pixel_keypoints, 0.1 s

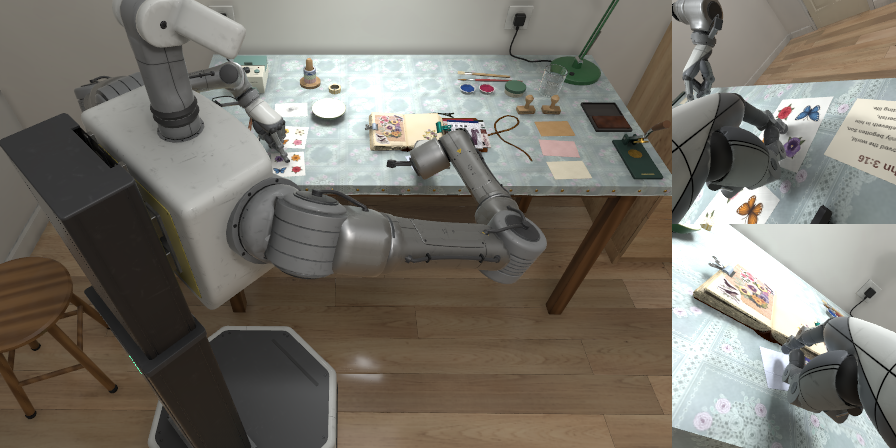R 231 -147 1348, 5 48 87, 21 -86 46, 0, tips 27 86 102, 31 119 131, 6 43 70, -11 40 63. L -184 -216 1416, 12 72 68, -81 -33 49, 0, tips 27 -85 102, 30 -114 134, 6 -44 70, -10 -41 64. Camera 1666, 0 -67 -75

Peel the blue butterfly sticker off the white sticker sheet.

R586380500t500499501m500499499r500500500 L428338502t500500499i501496497m501500499r500500500
